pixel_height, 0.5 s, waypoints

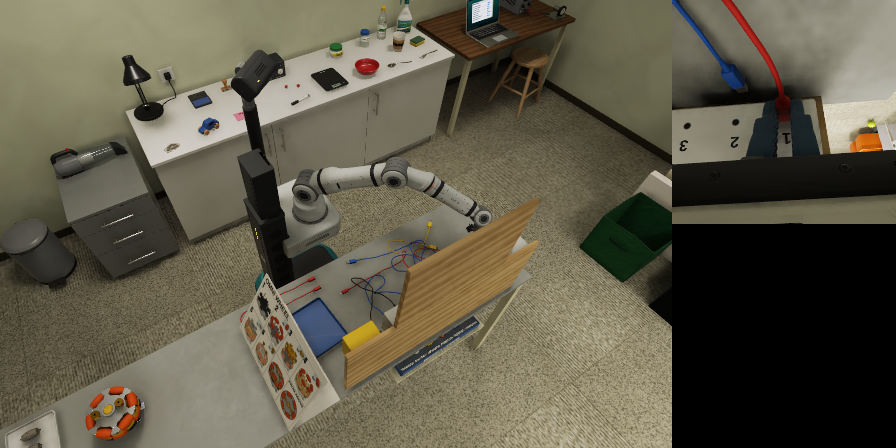R 618 1415 905, 29 83 -48, 86 0 52, 11. Base. Camera 1481, 0 78 62, 100 1 0

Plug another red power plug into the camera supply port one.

R491266066499500499490 B500500500
